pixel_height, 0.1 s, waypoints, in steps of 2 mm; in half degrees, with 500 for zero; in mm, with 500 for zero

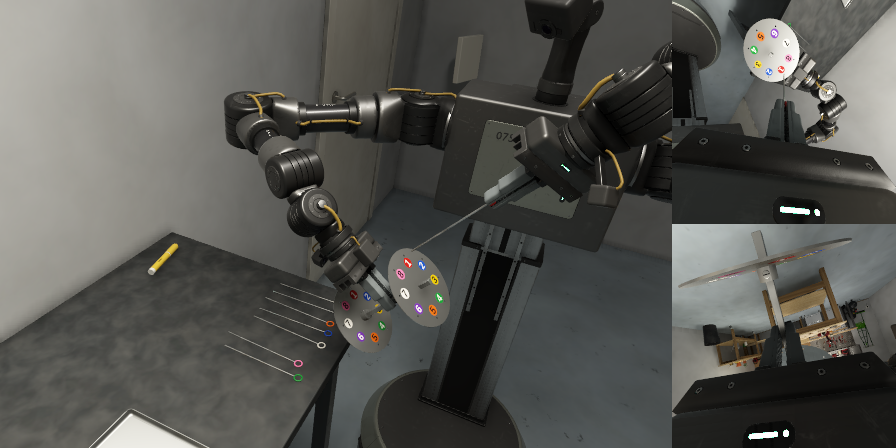R 143 536 665, 72 62 -32, 47 -9 88, 8. L 255 290 607, -51 79 34, -85 -53 -4, 3. Camera 1576, 4 50 86, 100 -9 0

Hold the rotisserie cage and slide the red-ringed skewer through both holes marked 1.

R389299520500500500492 L491199640501500500498
